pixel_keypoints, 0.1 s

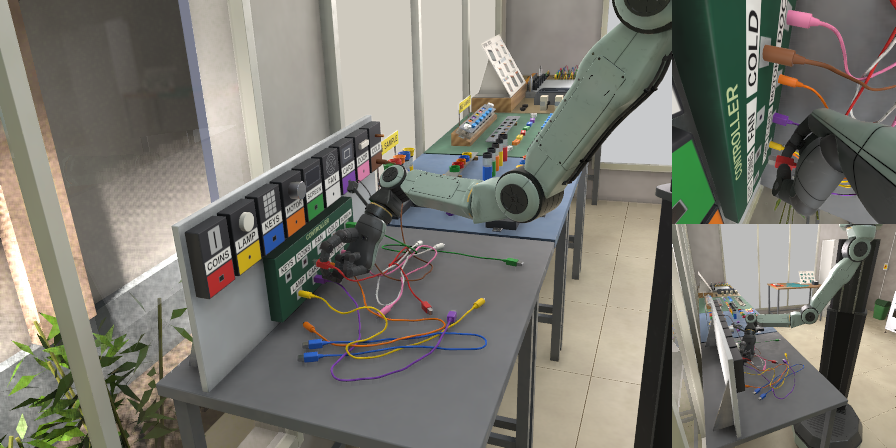R -32 93 1381, -77 35 -54, 11 90 42, 1, tips 22 42 129, 24 69 132, 8 54 76, -14 52 67. Base. Camera 1550, -8 -93 -36

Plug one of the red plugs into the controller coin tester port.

R524533500483558502484567500t503518490i504482489m500500500r500500500 B500500500
